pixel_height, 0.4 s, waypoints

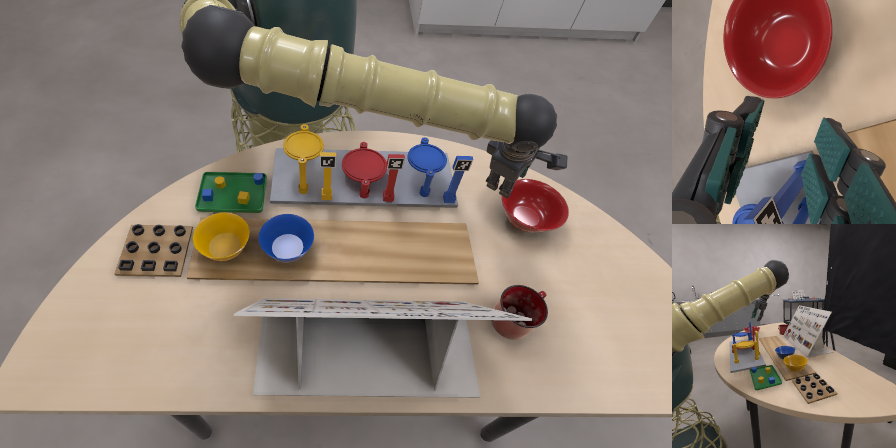R 377 651 597, 28 90 33, -60 43 -68, 42. Camera 827, 3 81 58, 100 -4 0

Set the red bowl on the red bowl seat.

R528208101505498494500
